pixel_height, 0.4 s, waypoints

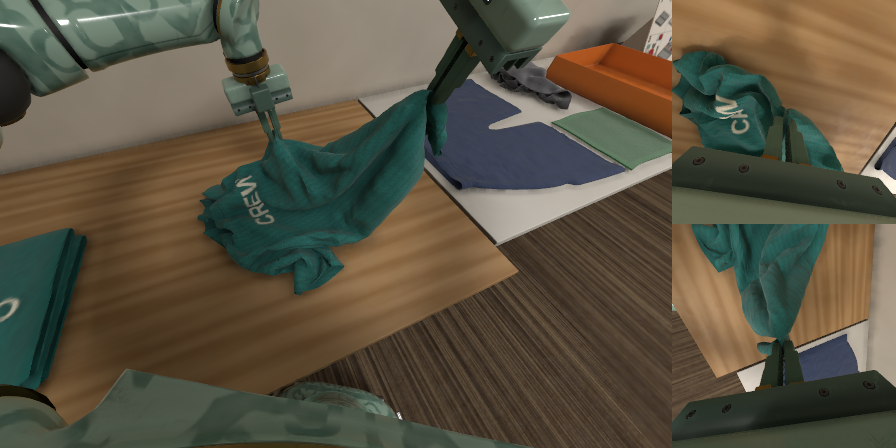R 140 147 328, -14 94 32, -36 -35 86, 4. L -134 294 449, 9 100 3, 92 -10 39, 6. Base. Head 9 54. Camera 447, 0 81 58, 100 0 0

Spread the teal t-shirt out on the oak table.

R440091298500500499496 L275135151500500500499 B500500500
